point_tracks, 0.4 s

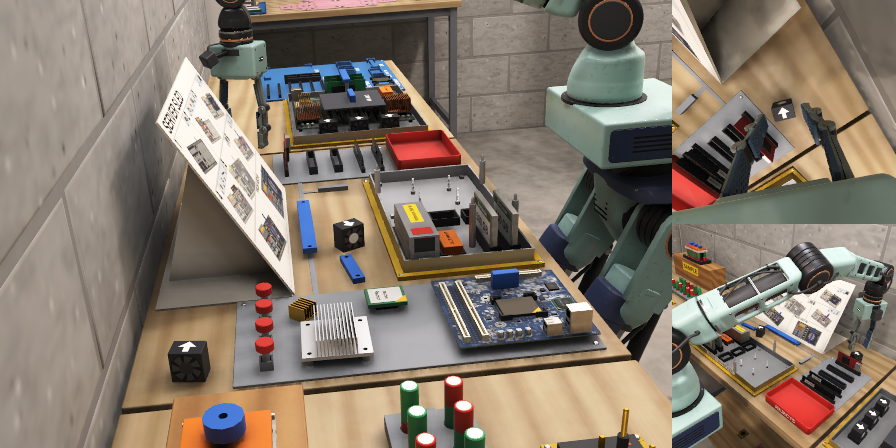R -178 -174 1516, 5 92 38, -95 -8 31, 59. Base. Camera 511, -6 -92 -40
0: (238.8, 74.5, 1.470)
1: (263.2, 135.9, 1.504)
2: (226.6, 134.3, 1.528)
base: (0.000, 0.000, 0.000)

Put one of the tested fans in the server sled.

0: (239.3, 79.4, 1.474)
1: (264.2, 140.2, 1.509)
2: (227.7, 138.6, 1.534)
